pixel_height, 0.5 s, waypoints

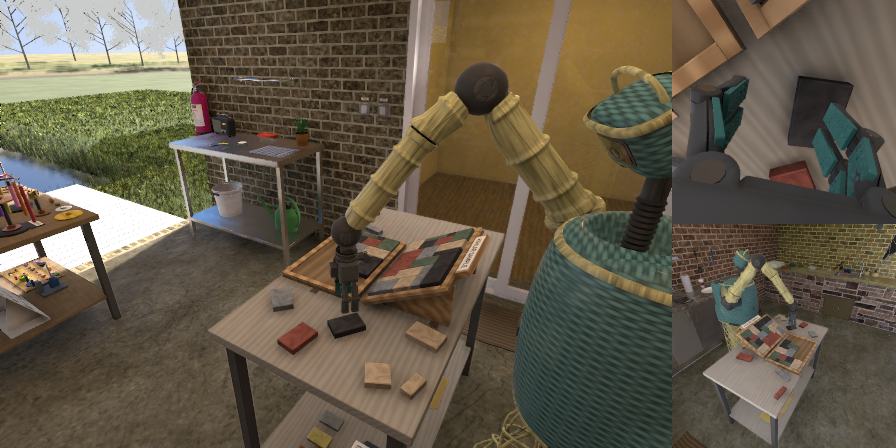R 22 688 907, 0 100 1, 20 1 -98, 79. Base. Camera 756, -1 43 90, 100 1 0

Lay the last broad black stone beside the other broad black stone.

R345313053499481500501 B500500500
